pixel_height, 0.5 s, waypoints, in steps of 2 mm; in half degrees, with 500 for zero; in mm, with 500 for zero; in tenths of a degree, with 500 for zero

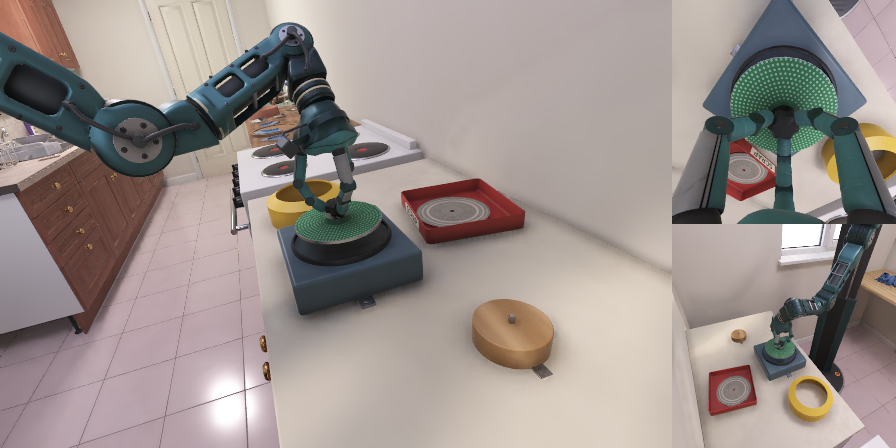R -37 234 550, 0 100 0, -48 0 88, 29, tips 0 -23 152, 19 11 152, -20 11 152. Base. Camera 1263, -7 45 89, 99 15 0

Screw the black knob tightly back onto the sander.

R334200515500501500503t500497500i502501500m498501500 B500500500
